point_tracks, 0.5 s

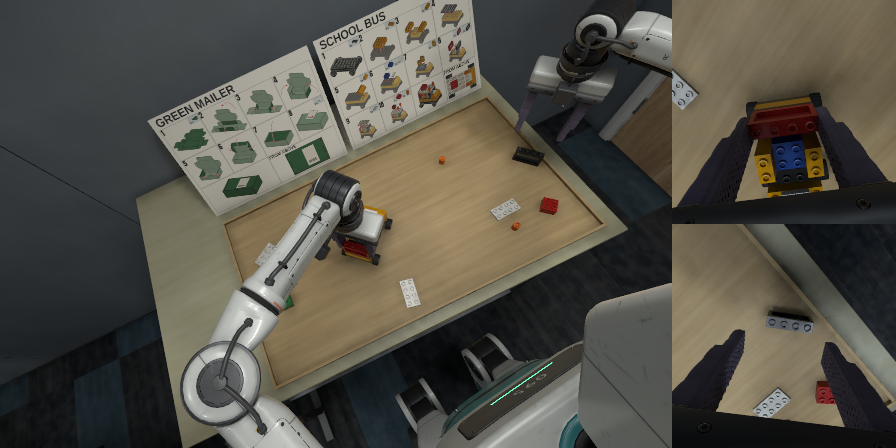R 460 -214 756, 17 39 90, 88 35 -32, 78. L 47 51 764, 18 39 91, -92 -27 29, 63. Base. Camera 811, -17 -39 -90
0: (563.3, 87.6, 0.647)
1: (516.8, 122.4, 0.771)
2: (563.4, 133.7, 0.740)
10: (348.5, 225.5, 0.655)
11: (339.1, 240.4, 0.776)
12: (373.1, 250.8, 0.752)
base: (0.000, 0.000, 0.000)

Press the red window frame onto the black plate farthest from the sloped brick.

0: (557.3, 105.4, 0.690)
1: (514.2, 135.6, 0.814)
2: (558.1, 147.0, 0.782)
10: (349.0, 227.5, 0.664)
11: (341.4, 243.0, 0.783)
12: (371.1, 252.2, 0.762)
